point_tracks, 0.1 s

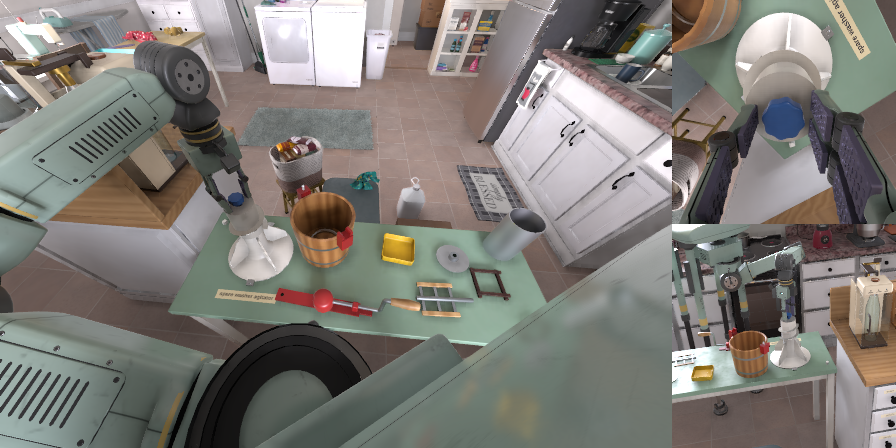R -232 -63 513, 0 62 78, -69 56 -45, 44. Base. Camera 1220, 0 -62 -78
0: (210.9, 149.2, 0.419)
1: (245.9, 188.4, 0.527)
2: (220.6, 202.7, 0.499)
base: (0.000, 0.000, 0.000)

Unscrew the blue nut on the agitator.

0: (210.9, 149.2, 0.419)
1: (248.1, 192.6, 0.519)
2: (218.8, 198.3, 0.507)
